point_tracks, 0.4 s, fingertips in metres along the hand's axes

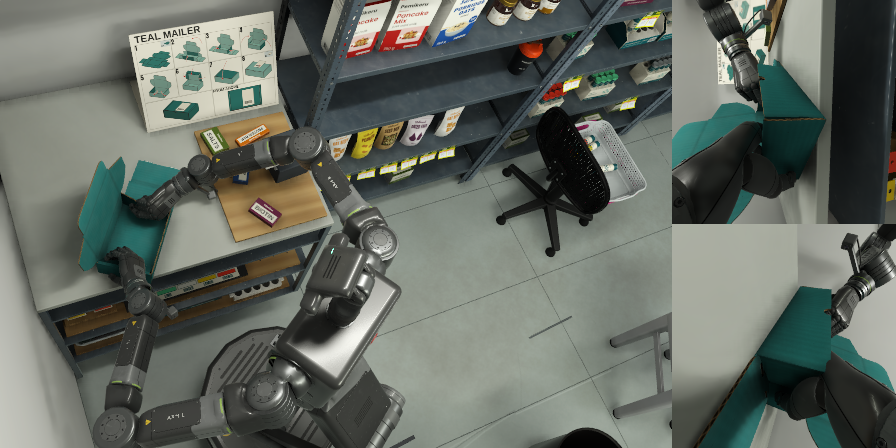R -554 -48 1844, -93 0 38, -18 88 -44, 0, tips 14 39 123, 24 52 125, 2 50 125, -10 43 56, -22 42 51. L -585 123 1751, -82 6 56, -19 91 -38, 35, tips 15 -32 125, 21 -85 125, 4 -79 125, -13 -71 122, -28 -63 109. Base. Camera 2620, 22 -41 -88
0: (171.9, 205.6, 1.799)
1: (137.2, 202.8, 1.849)
2: (134.9, 209.1, 1.840)
3 thumb: (0.014, 0.039, 0.123)
4 index: (0.024, 0.052, 0.125)
5 middle: (0.002, 0.050, 0.125)
6 ring: (-0.010, 0.043, 0.056)
7 little: (-0.022, 0.042, 0.051)
10: (144.0, 268.6, 1.684)
11: (110.6, 279.4, 1.741)
12: (117.2, 260.0, 1.762)
13 thumb: (0.015, -0.032, 0.125)
14 index: (0.021, -0.085, 0.125)
15 middle: (0.004, -0.079, 0.125)
16 ring: (-0.013, -0.071, 0.122)
17 little: (-0.028, -0.063, 0.109)
base: (0.000, 0.000, 0.000)

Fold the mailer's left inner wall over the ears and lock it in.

0: (172.9, 207.8, 1.814)
1: (137.3, 204.4, 1.859)
2: (135.1, 210.7, 1.850)
3 thumb: (0.018, 0.061, 0.114)
4 index: (0.021, 0.043, 0.121)
5 middle: (0.005, 0.040, 0.119)
6 ring: (-0.011, 0.043, 0.055)
7 little: (-0.021, 0.041, 0.052)
10: (142.9, 269.4, 1.684)
11: (109.9, 279.0, 1.742)
12: (115.7, 262.2, 1.760)
13 thumb: (0.015, -0.040, 0.125)
14 index: (0.020, -0.086, 0.125)
15 middle: (0.004, -0.077, 0.125)
17 little: (-0.028, -0.060, 0.109)
